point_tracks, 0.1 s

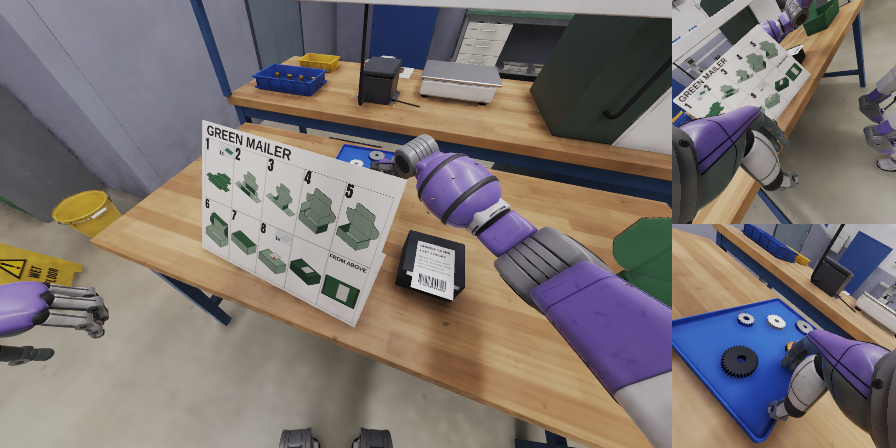R 132 -104 685, -11 62 78, 0 -78 62, 60, tips 15 10 124, 21 84 125, 4 86 125, -12 86 122. L -372 162 311, 0 64 77, -82 44 -36, 42, tips 15 -18 124, 21 -75 125, 4 -75 126, -13 -76 122. Base. Head 0 50. Camera 477, 0 -64 -77
0: (389.9, 155.4, 0.592)
1: (379.8, 198.2, 0.660)
2: (376.6, 180.2, 0.710)
3: (0.015, 0.010, 0.124)
4: (0.021, 0.084, 0.125)
5: (0.004, 0.086, 0.125)
6: (-0.012, 0.086, 0.122)
10: (-44.9, 309.5, 0.219)
11: (38.4, 354.0, 0.300)
12: (94.5, 326.1, 0.322)
13: (0.015, -0.018, 0.124)
14: (0.021, -0.075, 0.125)
15: (0.004, -0.075, 0.126)
16: (-0.013, -0.076, 0.122)
base: (0.000, 0.000, 0.000)
head: (0.000, 0.873)

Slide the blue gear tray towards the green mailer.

0: (400.0, 161.3, 0.586)
1: (388.9, 204.4, 0.652)
2: (385.0, 185.8, 0.704)
3: (0.014, 0.007, 0.124)
5: (0.003, 0.084, 0.126)
6: (-0.013, 0.085, 0.122)
10: (-44.1, 308.9, 0.219)
11: (38.7, 353.6, 0.300)
12: (94.9, 325.8, 0.322)
13: (0.015, -0.019, 0.124)
15: (0.004, -0.074, 0.126)
16: (-0.013, -0.075, 0.122)
